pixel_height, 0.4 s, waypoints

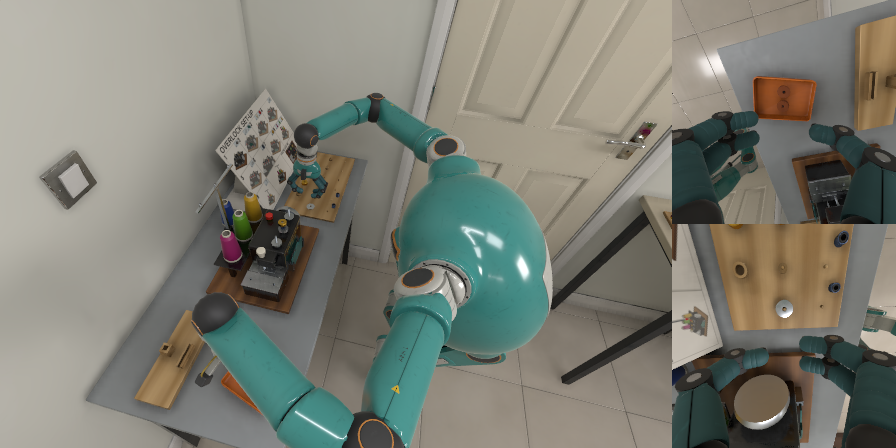R -67 808 850, -1 100 0, 97 1 -23, 30, tips 0 -24 130, 12 23 131, -12 23 131. L -176 747 250, -1 100 0, -87 -1 50, 50, tips 0 34 131, 12 -33 132, -12 -33 132. Base. Camera 918, 3 75 66, 100 -4 0

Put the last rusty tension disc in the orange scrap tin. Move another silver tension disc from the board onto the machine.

R310198059500501500501t500500500i500500500m500500500 L239365170500500500499t500500500i500500500m500500499
